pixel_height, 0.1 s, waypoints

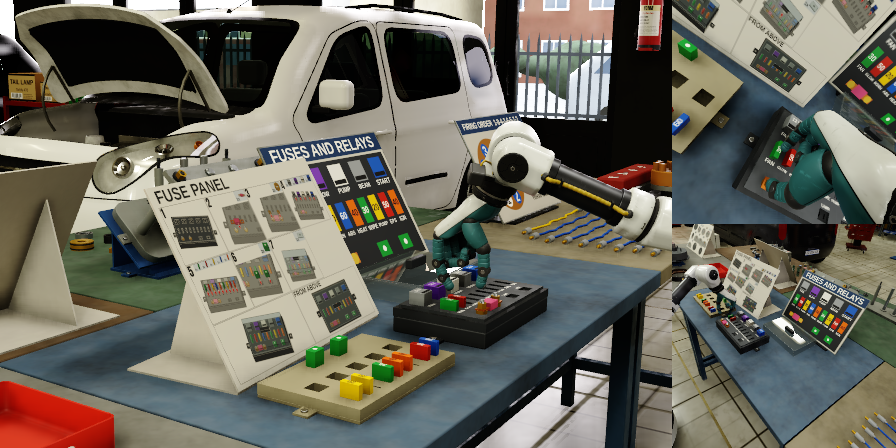R 203 360 1396, 15 98 -11, -82 19 54, 24, tips 15 20 124, 15 74 125, 6 43 74, -10 40 66, -21 39 60. Base. Camera 457, 0 19 98, 100 -1 0

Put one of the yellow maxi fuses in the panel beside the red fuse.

R438295097501500500501t500500500i500500499m500500500r500500500l500500500 B500500500
